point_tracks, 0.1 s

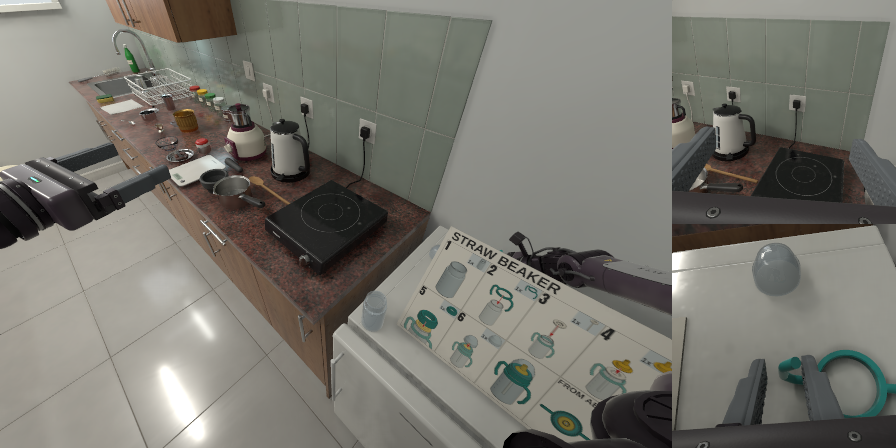R 430 141 815, -47 19 86, 73 -47 50, 28. L -306 -92 407, 46 -55 70, 89 35 -30, 110. Base. Camera 699, 0 -73 -68
0: (520.5, 267.9, 0.712)
1: (474.5, 274.4, 0.803)
2: (481.9, 265.6, 0.827)
10: (32.9, 201.3, 0.324)
11: (161.5, 174.4, 0.388)
12: (103.9, 149.5, 0.427)
base: (0.000, 0.000, 0.000)

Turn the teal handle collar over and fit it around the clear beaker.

0: (517.3, 268.1, 0.718)
1: (474.2, 271.9, 0.816)
2: (477.3, 268.3, 0.826)
10: (32.7, 201.6, 0.323)
11: (161.4, 174.5, 0.388)
12: (103.7, 149.6, 0.426)
